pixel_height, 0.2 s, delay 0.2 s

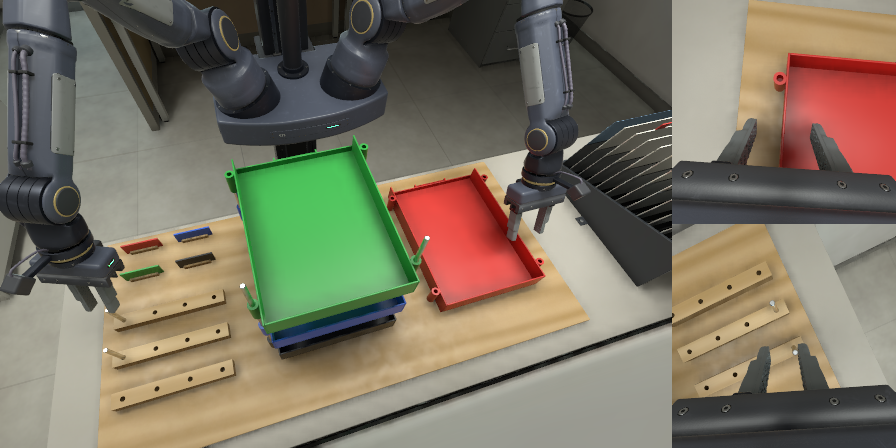R -400 610 204, -2 94 -35, -100 0 7, 30. L 445 668 401, 12 91 -41, -96 0 -28, 60. Base. Camera 749, 2 85 52, 100 -3 0

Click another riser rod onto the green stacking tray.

R108311086500502500500 L525230082 B500500500
